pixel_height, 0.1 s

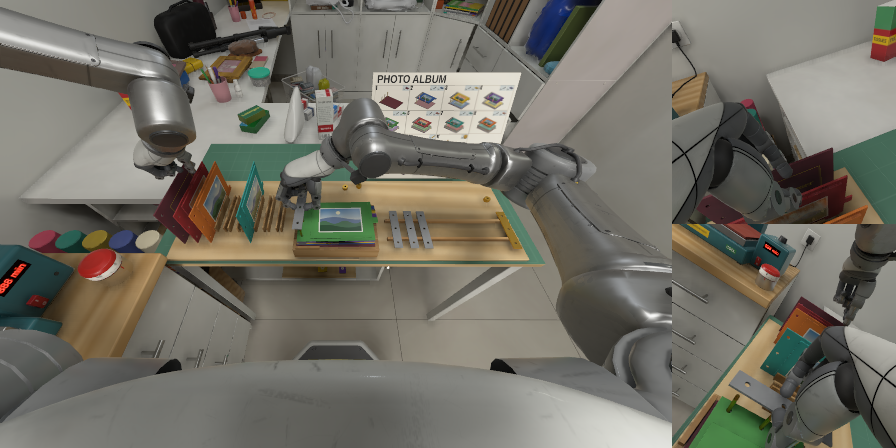R -85 415 335, -13 99 -9, -99 -13 1, 5, tips 17 35 122, 18 66 124, 7 48 71, -11 45 63. L -374 375 426, 0 93 37, 100 0 0, 5, tips 16 -35 134, 17 -65 135, 6 -47 80, -11 -44 71. Base. Head 0 55. Camera 540, 0 82 57, 100 0 0

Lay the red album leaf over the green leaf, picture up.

R300209119500497500495t500503499i501496498m500500500r500500500 L186172154500500502500t500500500i500500501m500500500r500500500 B500500500 E500500
